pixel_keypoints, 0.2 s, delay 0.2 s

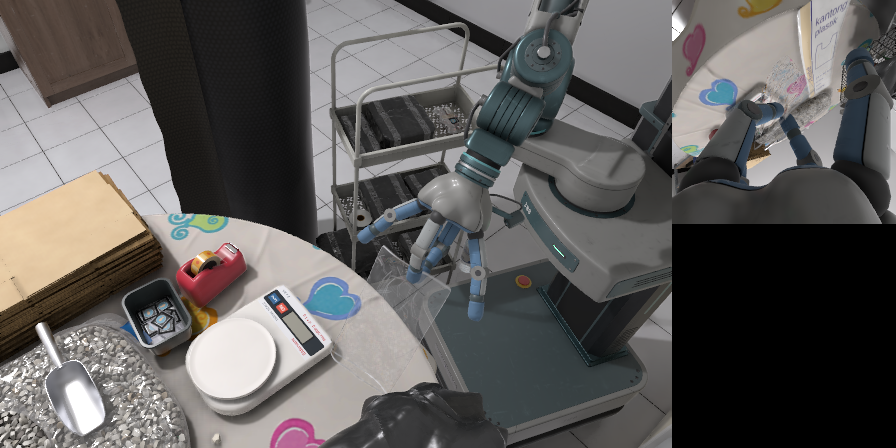R 122 72 773, -45 86 26, -51 0 -86, 0, tips 0 -14 160, 103 0 153, 0 4 157, -102 0 153. Camera 824, -1 -65 -76

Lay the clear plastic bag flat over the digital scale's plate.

R619468503582570502577572502t500511495i500500500m500493496r500500500
